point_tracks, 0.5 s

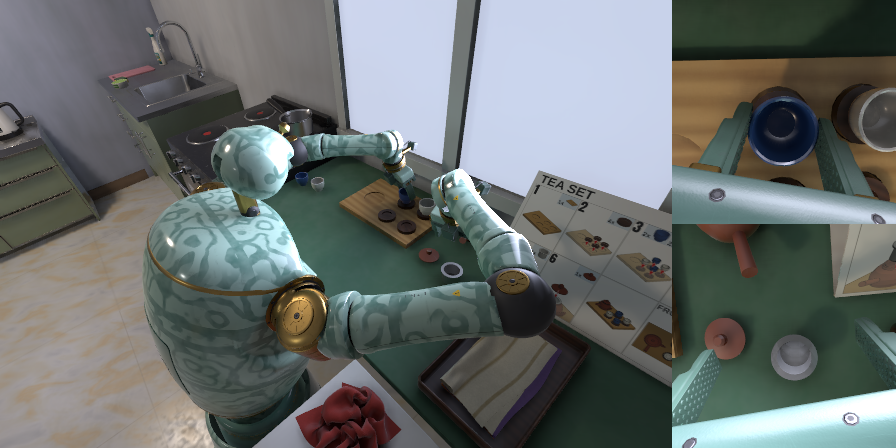R 313 43 854, 35 53 77, 72 38 -58, 110. L 238 -108 1138, 42 61 67, 41 53 -74, 50. Base. Camera 1519, -12 -76 -64
0: (455.7, 214.0, 0.761)
1: (436.1, 230.0, 0.892)
2: (484.3, 251.0, 0.816)
10: (395.1, 165.1, 1.057)
11: (411.9, 195.9, 1.112)
12: (400.0, 186.2, 1.164)
base: (0.000, 0.000, 0.000)

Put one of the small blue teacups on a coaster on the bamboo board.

0: (455.6, 213.9, 0.761)
1: (436.1, 230.1, 0.892)
2: (484.3, 250.9, 0.816)
10: (395.0, 166.8, 1.060)
11: (411.2, 197.0, 1.118)
12: (400.4, 188.2, 1.165)
base: (0.000, 0.000, 0.001)
